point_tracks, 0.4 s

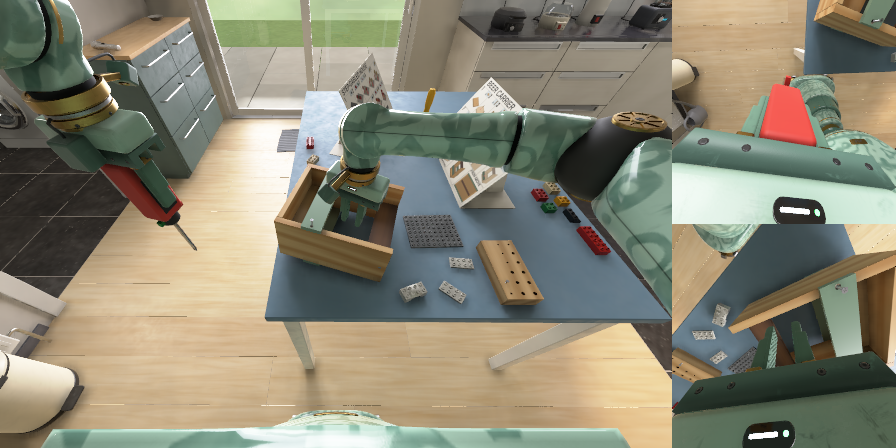R 35 -14 555, -5 62 78, -89 -38 25, 22. L -273 -44 373, 2 63 77, 96 19 -18, 42. Base. Head 0 50. Camera 635, 0 -64 -77
0: (357.4, 174.2, 0.461)
1: (359.8, 220.1, 0.550)
2: (342.5, 212.9, 0.560)
10: (86.4, 114.7, 0.280)
11: (167.5, 196.8, 0.367)
12: (132.7, 189.7, 0.378)
base: (0.000, 0.000, 0.000)
head: (-0.001, 0.874)

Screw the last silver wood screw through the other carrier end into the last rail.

0: (410.0, 189.4, 0.470)
1: (405.5, 231.9, 0.558)
2: (386.9, 226.5, 0.567)
10: (85.3, 113.9, 0.279)
11: (164.0, 195.8, 0.367)
12: (134.7, 189.8, 0.376)
